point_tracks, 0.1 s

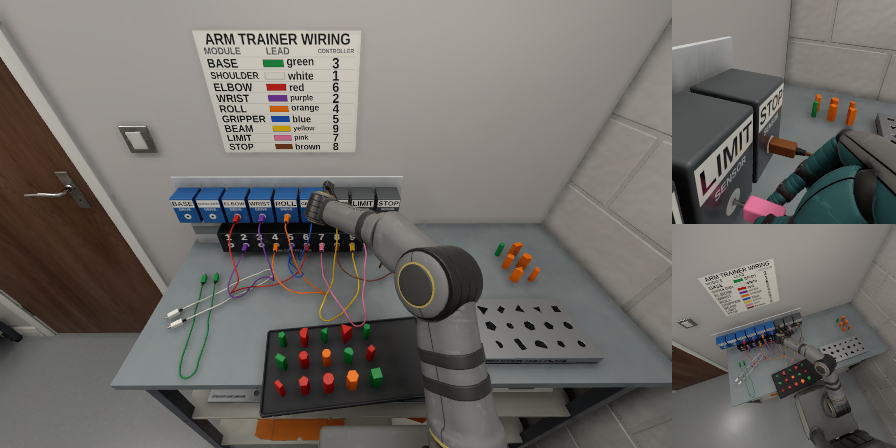R 78 -8 774, 3 20 98, 100 3 -4, 3, tips 13 28 105, 13 49 106, 5 37 55. Base. Camera 666, 0 -77 -63
0: (365.2, 210.3, 0.657)
1: (357.9, 220.2, 0.775)
2: (365.7, 220.4, 0.774)
3: (0.013, 0.028, 0.105)
4: (0.013, 0.049, 0.106)
5: (0.005, 0.037, 0.055)
base: (0.000, 0.000, 0.000)

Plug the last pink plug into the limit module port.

0: (365.1, 210.2, 0.657)
1: (358.3, 220.1, 0.775)
2: (365.2, 220.3, 0.775)
3: (0.015, 0.041, 0.101)
4: (0.015, 0.035, 0.101)
5: (0.005, 0.037, 0.053)
